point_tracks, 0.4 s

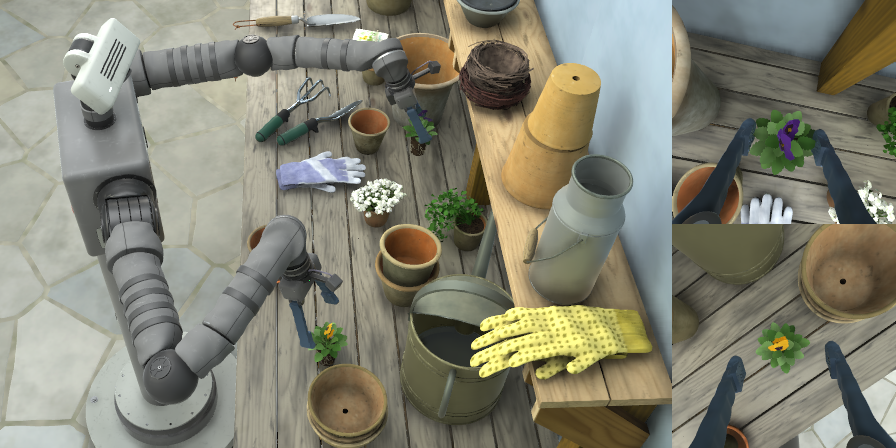R -36 206 1708, 26 71 65, -40 69 -60, 108. L 224 -259 2091, 40 56 73, 9 76 -64, 76. Camera 1592, 3 -65 -76
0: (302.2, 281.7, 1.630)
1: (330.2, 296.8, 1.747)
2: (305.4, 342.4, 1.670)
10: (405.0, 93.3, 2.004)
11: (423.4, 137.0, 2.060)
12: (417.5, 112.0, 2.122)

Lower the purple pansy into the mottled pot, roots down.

0: (302.1, 281.5, 1.631)
1: (330.2, 296.6, 1.747)
2: (305.4, 342.2, 1.670)
10: (377.1, 64.6, 2.004)
11: (396.1, 108.6, 2.061)
12: (391.1, 85.6, 2.120)
